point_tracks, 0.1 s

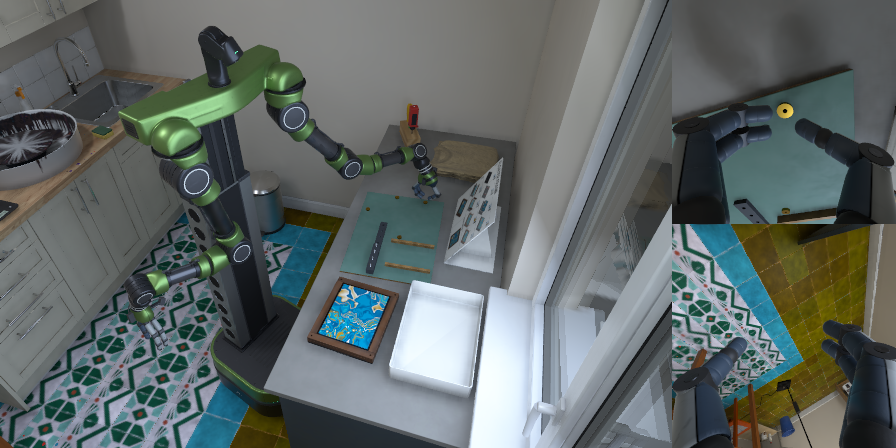R -615 391 1635, 21 89 41, 74 13 -66, 84, tips 0 -51 146, 12 50 147, -12 50 147. L 409 -117 2204, 3 74 67, 79 39 -47, 22, tips 0 20 129, 12 -19 131, -12 -19 131. Base. Camera 1443, -3 -74 -67
0: (140.1, 309.6, 1.586)
1: (145.8, 334.2, 1.669)
2: (160.9, 343.1, 1.601)
3: (0.000, -0.051, 0.146)
4: (0.012, 0.050, 0.147)
5: (-0.012, 0.050, 0.147)
10: (427.1, 176.2, 2.123)
11: (428.6, 199.1, 2.194)
12: (420.6, 195.8, 2.214)
13: (0.000, 0.020, 0.129)
14: (0.012, -0.019, 0.131)
15: (-0.012, -0.019, 0.131)
base: (0.000, 0.000, 0.000)

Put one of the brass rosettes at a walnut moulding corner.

0: (140.1, 309.6, 1.586)
1: (145.8, 334.1, 1.669)
2: (161.0, 343.0, 1.600)
4: (0.012, 0.051, 0.147)
10: (427.0, 179.7, 2.137)
11: (428.5, 202.4, 2.207)
12: (420.5, 199.0, 2.227)
15: (-0.012, -0.020, 0.131)
